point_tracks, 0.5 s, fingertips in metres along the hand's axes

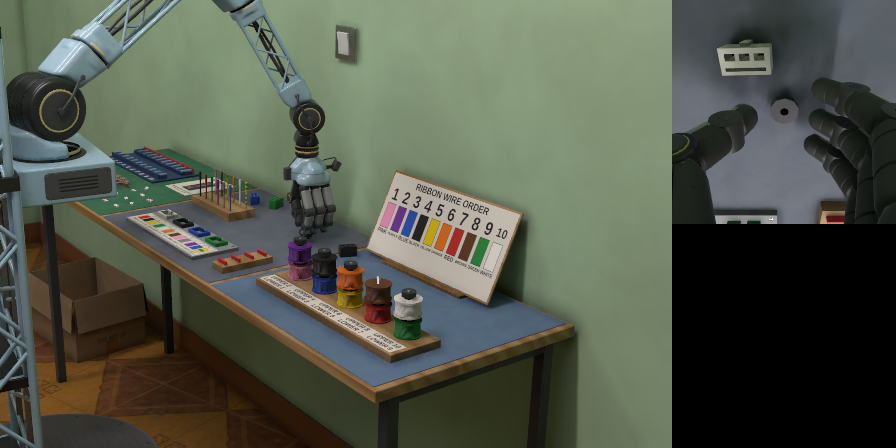R -75 -5 2547, -1 95 31, 54 26 -80, 47, tips 0 -37 176, 30 32 178, 0 34 178, -30 32 178. Base. Camera 821, 1 -95 -31
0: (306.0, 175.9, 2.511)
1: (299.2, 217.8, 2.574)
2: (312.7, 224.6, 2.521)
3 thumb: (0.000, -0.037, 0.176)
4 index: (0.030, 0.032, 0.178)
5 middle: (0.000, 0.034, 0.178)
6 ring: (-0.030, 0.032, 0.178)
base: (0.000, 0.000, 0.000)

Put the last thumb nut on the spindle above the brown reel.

0: (305.6, 183.2, 2.515)
1: (302.7, 226.6, 2.565)
2: (309.0, 229.9, 2.540)
3 thumb: (0.000, -0.027, 0.175)
4 index: (0.030, 0.022, 0.178)
5 middle: (0.000, 0.023, 0.178)
6 ring: (-0.030, 0.022, 0.178)
